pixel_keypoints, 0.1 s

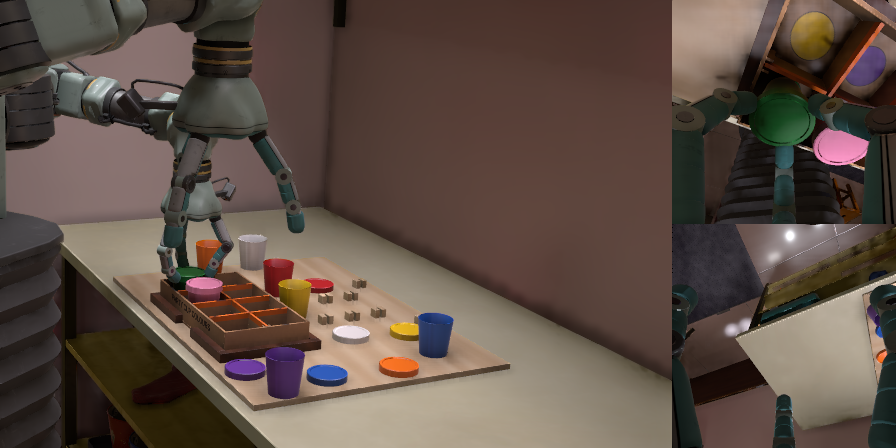R -123 -7 1154, -6 97 25, 42 -20 88, 142, tips 0 -82 147, 71 41 147, -71 41 147. L -234 73 1783, -5 97 25, 99 8 -8, 49, tips 0 30 145, 29 -16 145, -29 -17 145. Base. Camera 598, 6 -97 -25

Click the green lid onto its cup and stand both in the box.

R385318500 L356457500377568500332563500t500502500i502499500m498499500 B500500500
